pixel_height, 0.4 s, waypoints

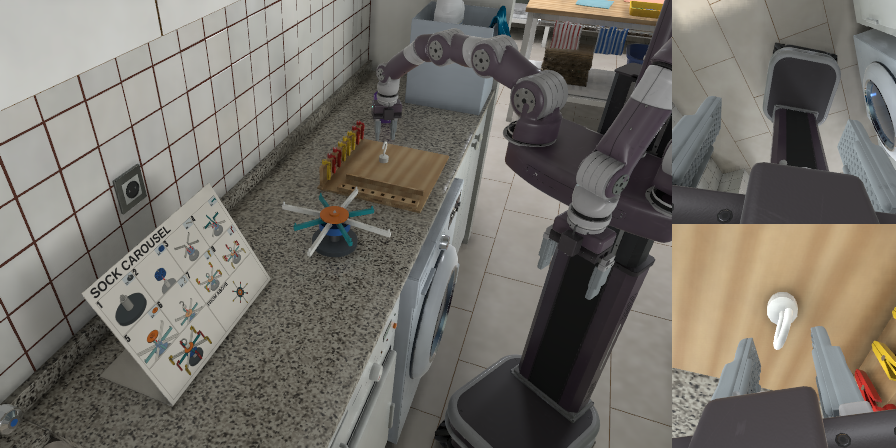R 171 863 1679, 0 100 0, -100 0 -9, 42. L 443 691 771, 0 100 0, -60 0 80, 94. Base. Camera 971, 0 59 80, 100 0 0

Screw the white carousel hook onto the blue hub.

R383157022501500500508 L567275280500500500500 B500500500
